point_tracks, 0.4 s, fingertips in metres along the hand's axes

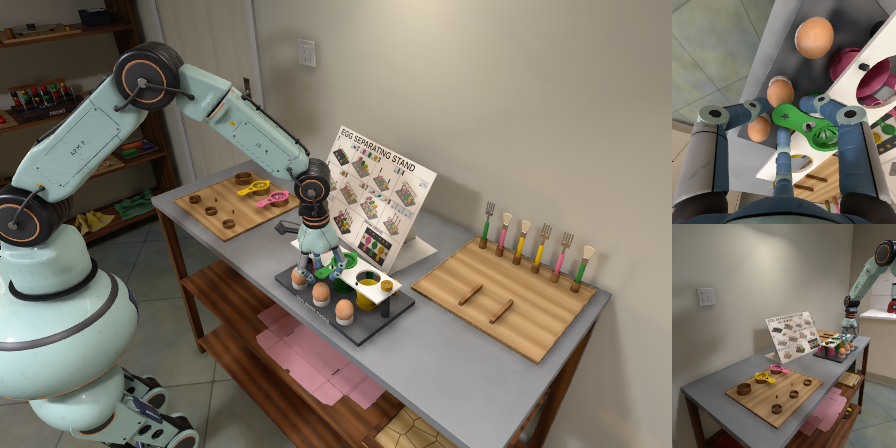R -36 116 1038, 5 81 58, 73 -43 53, 41, tips 0 -28 146, 25 14 146, -24 14 146. Base. Camera 1596, -2 -83 -55
0: (316.4, 231.5, 0.967)
1: (310.3, 278.0, 1.021)
2: (329.4, 265.7, 1.054)
3 thumb: (0.000, -0.028, 0.146)
4 index: (0.025, 0.014, 0.146)
5 middle: (-0.024, 0.014, 0.146)
base: (0.000, 0.000, 0.000)

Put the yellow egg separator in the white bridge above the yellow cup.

0: (315.7, 226.4, 0.961)
1: (308.9, 274.0, 1.014)
2: (329.6, 260.8, 1.048)
3 thumb: (0.000, -0.031, 0.146)
4 index: (0.027, 0.015, 0.146)
5 middle: (-0.028, 0.016, 0.146)
